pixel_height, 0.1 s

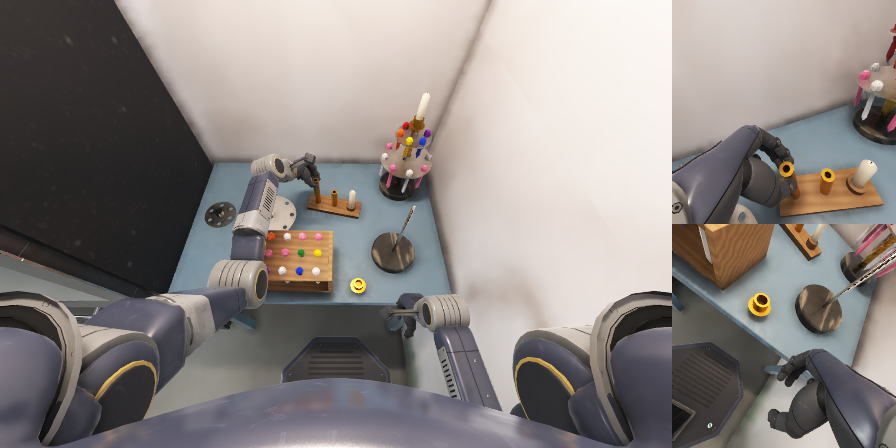R 190 723 112, -1 91 -42, 0 42 91, 41, tips 15 19 124, 24 75 126, 7 74 125, -10 40 66, -22 39 60. L -72 652 565, 44 90 1, 1 0 -100, 16, tips 15 -30 124, 24 -59 126, 6 -61 125, -10 -40 66, -21 -39 60. Base. Head 0 59. Camera 786, 0 86 52, 100 0 0

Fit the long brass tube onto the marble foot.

R404323063500500500501t500499500m500500500r500500499l501500499 L314180134500500500484t502483496i499505498m500505498r500500498l500500498
